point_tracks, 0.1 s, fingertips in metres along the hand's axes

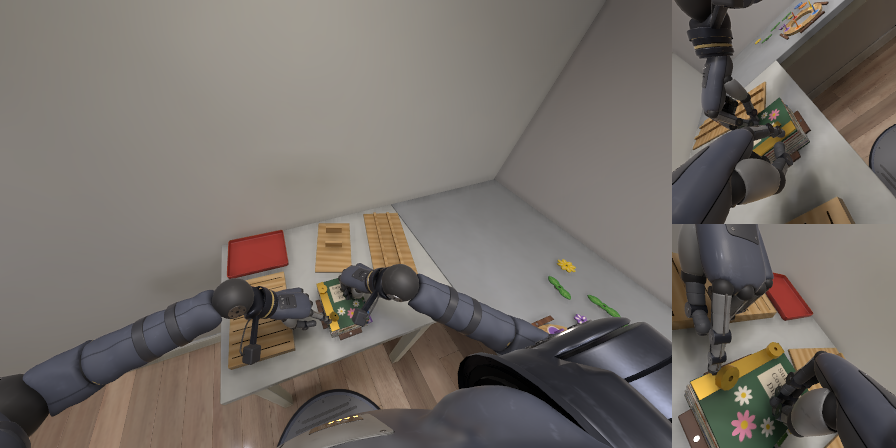R 41 202 635, -1 67 74, -72 -52 46, 0, tips 16 43 124, 23 50 125, 7 48 124, -10 43 56, -22 42 51. L -91 260 584, 0 68 73, -95 23 -22, 0, tips 33 -78 95, 33 -118 118, 6 -40 64, -10 -38 58, -22 -37 54. Base. Camera 671, 0 -68 -74
0: (352.3, 272.9, 0.547)
1: (352.2, 296.7, 0.631)
2: (346.9, 292.0, 0.640)
3 thumb: (0.016, 0.043, 0.124)
4 index: (0.023, 0.050, 0.125)
5 middle: (0.007, 0.048, 0.124)
6 ring: (-0.010, 0.043, 0.056)
7 little: (-0.022, 0.042, 0.051)
10: (293.6, 303.5, 0.496)
11: (296.1, 323.9, 0.582)
12: (303.7, 321.4, 0.586)
13 thumb: (0.033, -0.078, 0.095)
14 index: (0.033, -0.118, 0.118)
15 middle: (0.006, -0.040, 0.064)
16 ring: (-0.010, -0.038, 0.058)
17 little: (-0.022, -0.037, 0.054)
base: (0.000, 0.000, 0.000)

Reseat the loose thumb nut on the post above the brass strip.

0: (352.7, 273.8, 0.550)
1: (352.9, 297.6, 0.634)
2: (347.6, 292.9, 0.644)
3 thumb: (0.017, 0.055, 0.119)
4 index: (0.022, 0.044, 0.123)
5 middle: (0.006, 0.043, 0.121)
6 ring: (-0.010, 0.043, 0.055)
10: (296.8, 295.9, 0.508)
11: (298.8, 317.0, 0.594)
12: (306.1, 314.5, 0.598)
14 index: (0.037, -0.128, 0.111)
16 ring: (-0.010, -0.038, 0.059)
